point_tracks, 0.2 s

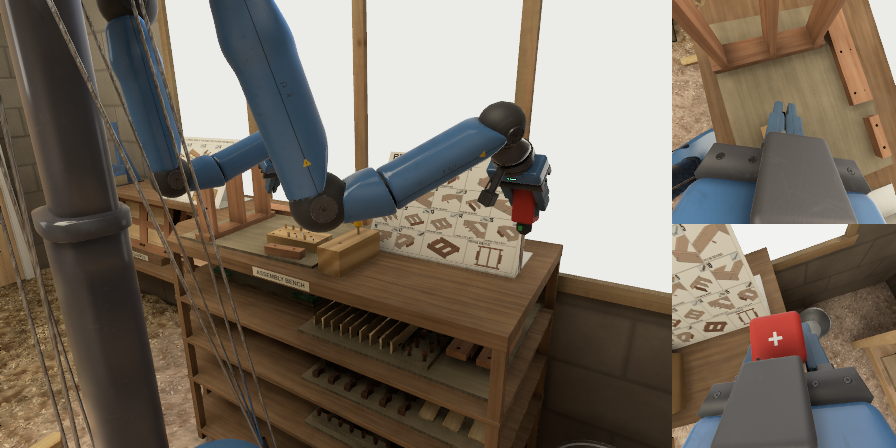R 382 -48 858, 51 50 70, 73 18 -66, 46. L -197 -111 1318, -30 59 75, 86 -18 48, 6. Base. Camera 455, -3 -95 -30
0: (514.4, 162.5, 0.775)
1: (511.1, 196.6, 0.880)
2: (545.3, 201.5, 0.836)
10: (278.0, 158.6, 1.228)
11: (274.2, 185.9, 1.324)
12: (266.2, 187.0, 1.311)
base: (0.000, 0.000, 0.000)

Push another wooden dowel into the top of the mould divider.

0: (514.5, 162.2, 0.775)
1: (513.7, 196.6, 0.877)
2: (542.8, 200.8, 0.839)
10: (264.8, 145.7, 1.239)
11: (262.5, 173.6, 1.335)
12: (256.2, 174.4, 1.327)
